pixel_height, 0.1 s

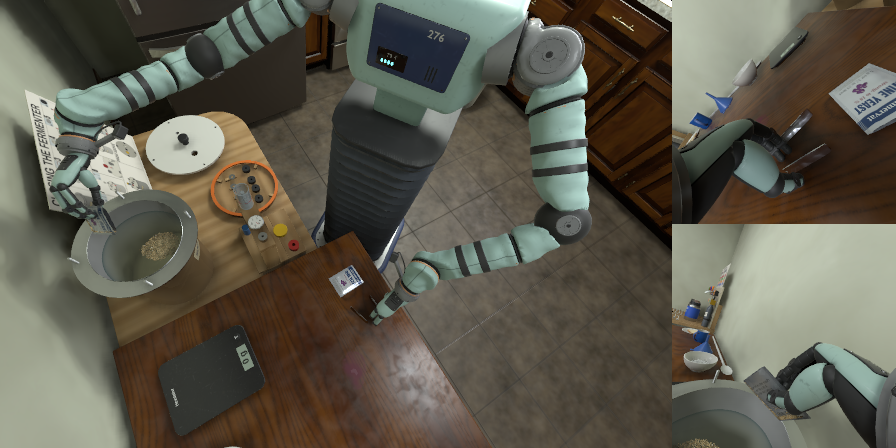R -444 566 285, 30 76 -57, -33 -48 -81, 4, tips 14 28 104, 17 45 105, 4 45 105. L 186 852 152, 0 100 0, 67 0 74, 28, tips 13 -20 104, 18 -60 105, 3 -60 105. Base. Camera 868, 7 90 44, 100 -7 0

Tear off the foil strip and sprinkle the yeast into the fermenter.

R092211303500500500496t501513496i500490496m500494497 L379309017500500500505t500503499i499499500m500498500 B500500500
